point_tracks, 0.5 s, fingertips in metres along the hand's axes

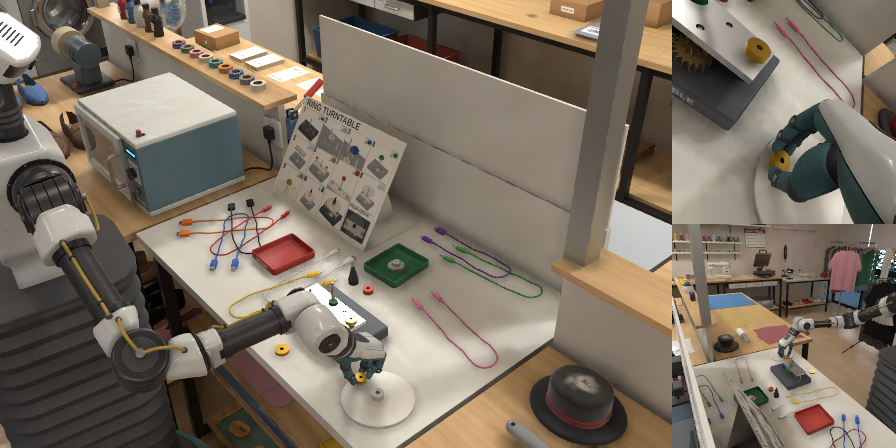R 48 309 1470, 4 83 55, 75 -39 53, 17, tips 14 30 124, 23 60 125, 7 64 126, -10 43 56, -22 42 51. Camera 1955, -5 -83 -55
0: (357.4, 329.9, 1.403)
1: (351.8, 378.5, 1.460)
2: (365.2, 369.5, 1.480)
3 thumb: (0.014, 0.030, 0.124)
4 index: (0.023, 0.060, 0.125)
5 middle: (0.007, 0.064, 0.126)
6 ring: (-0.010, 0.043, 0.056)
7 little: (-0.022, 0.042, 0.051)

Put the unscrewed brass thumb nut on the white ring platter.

0: (357.2, 330.3, 1.405)
1: (354.1, 377.2, 1.465)
2: (362.6, 371.4, 1.477)
3 thumb: (0.014, 0.030, 0.123)
5 middle: (0.007, 0.063, 0.126)
6 ring: (-0.010, 0.043, 0.055)
7 little: (-0.021, 0.041, 0.051)
